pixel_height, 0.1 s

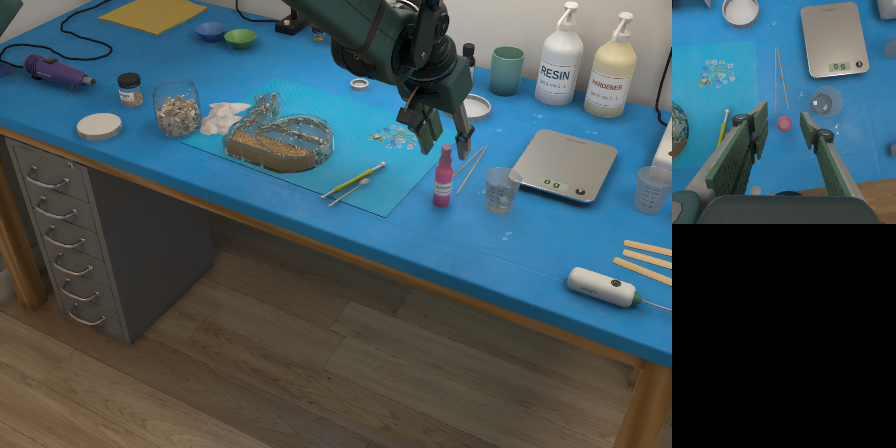R 198 715 1146, 26 90 34, 80 1 -61, 56. Camera 854, 0 62 78, 100 0 0

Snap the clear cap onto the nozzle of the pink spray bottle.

R447133153
